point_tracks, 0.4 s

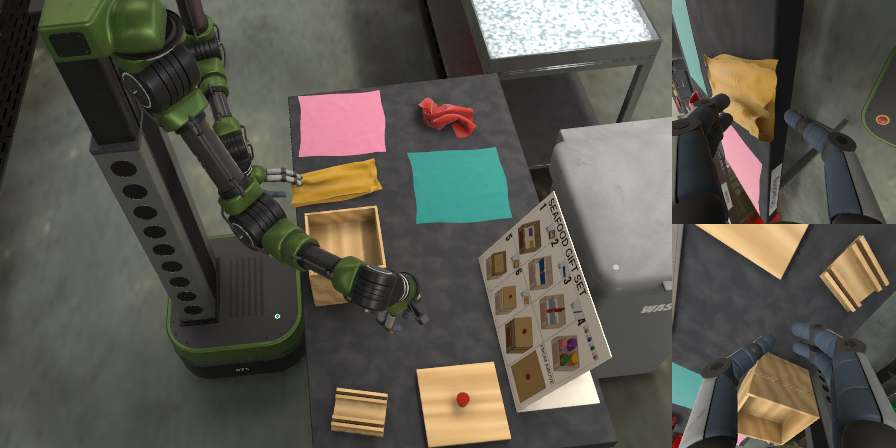R 141 210 1519, 7 57 82, -76 56 -33, 18, tips 0 -18 146, 12 17 147, -12 17 147. L -151 -92 1988, 75 33 58, -66 48 58, 58, tips 0 9 145, 12 -66 147, -12 -65 147. Base. Camera 1566, -7 -58 -81
0: (399.3, 291.5, 1.421)
1: (405.4, 313.0, 1.525)
2: (392.6, 323.6, 1.512)
3: (0.000, -0.018, 0.146)
4: (0.012, 0.017, 0.147)
5: (-0.012, 0.017, 0.147)
10: (248.3, 175.8, 1.919)
11: (274.3, 197.8, 2.011)
12: (290.8, 184.1, 1.966)
13: (0.000, 0.009, 0.145)
14: (0.012, -0.066, 0.147)
15: (-0.012, -0.065, 0.147)
base: (0.000, 0.000, 0.000)

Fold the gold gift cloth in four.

0: (399.3, 291.5, 1.420)
1: (405.4, 313.0, 1.525)
2: (392.5, 323.7, 1.512)
3: (0.000, -0.019, 0.146)
10: (254.3, 176.9, 1.927)
11: (280.0, 199.0, 2.018)
12: (296.5, 185.2, 1.974)
14: (0.012, -0.066, 0.146)
15: (-0.012, -0.065, 0.146)
